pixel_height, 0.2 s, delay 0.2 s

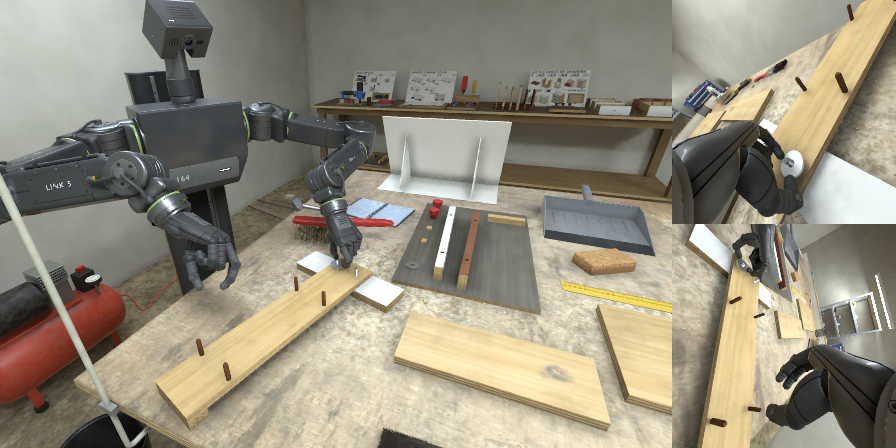R -206 323 448, 4 89 -46, 100 0 9, 27, tips 12 20 104, 20 59 105, 6 59 105, -8 34 56, -18 33 50. L -1 441 676, -1 100 0, -46 0 89, 14, tips 15 -20 91, 14 -57 92, 5 -38 54, -8 -35 48, -18 -35 44. Base. Camera 476, -1 45 89, 100 3 0

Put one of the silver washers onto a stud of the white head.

R211282153500500500501t500500500i500500500r500500500l500500500 L340263035500500500504t500503500i500497500m500500500r500501500l500500500 B500500500
